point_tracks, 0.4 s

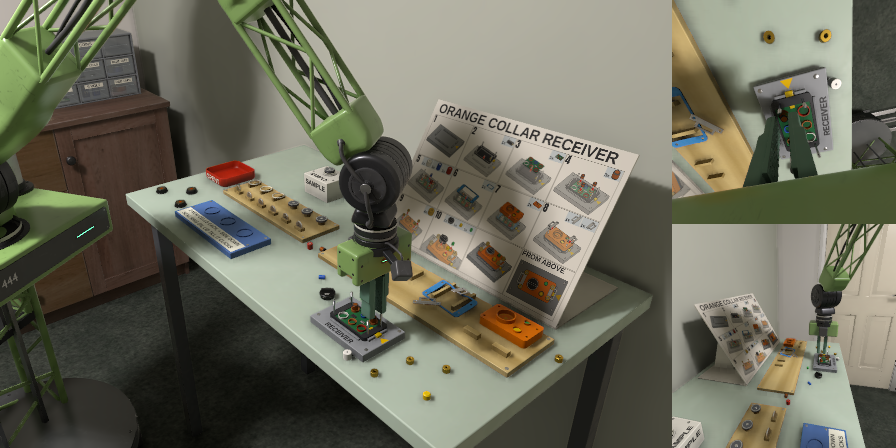R 60 145 929, 1 89 46, -78 30 -55, 13. Camera 1410, -1 -89 -46
0: (374.1, 248.6, 0.874)
1: (380.4, 310.2, 0.938)
2: (364.9, 318.2, 0.920)

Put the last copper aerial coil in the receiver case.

0: (367.1, 223.0, 0.885)
1: (378.1, 286.8, 0.946)
2: (354.3, 291.9, 0.934)
